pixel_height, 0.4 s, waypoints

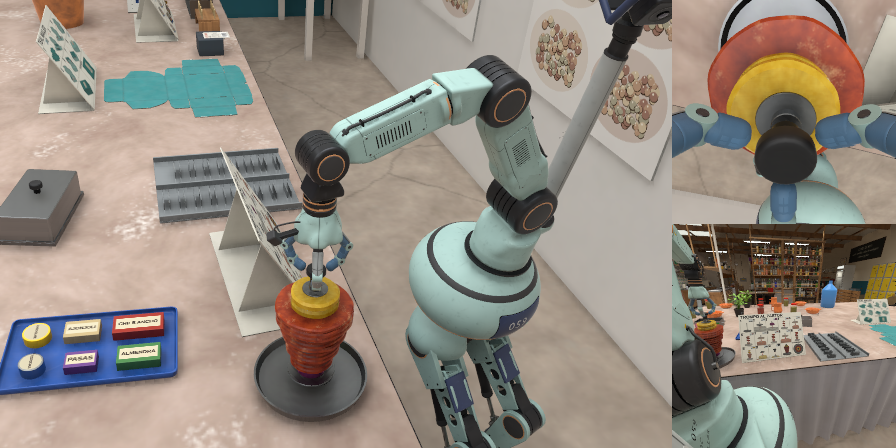R 9 775 961, 0 100 1, -3 -1 100, 45, tips 0 -31 132, 27 14 132, -27 15 132. Base. Camera 1060, 3 56 82, 100 -6 0

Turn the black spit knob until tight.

R315273284500393499501t500499501i499501500m499500500
